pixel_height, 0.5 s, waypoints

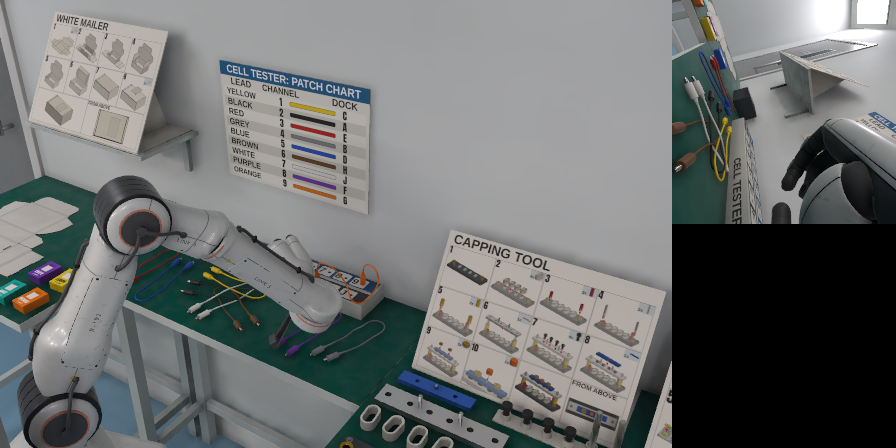R -122 883 1334, 12 62 78, -69 -51 51, 6, tips 24 47 154, 25 87 157, 9 62 105, -14 57 94, -30 56 84. Base. Camera 983, 0 49 87, 100 1 0

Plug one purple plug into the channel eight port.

R278283095461454506500t499499500i499500499m500500500r500500500l500500501 B500500500
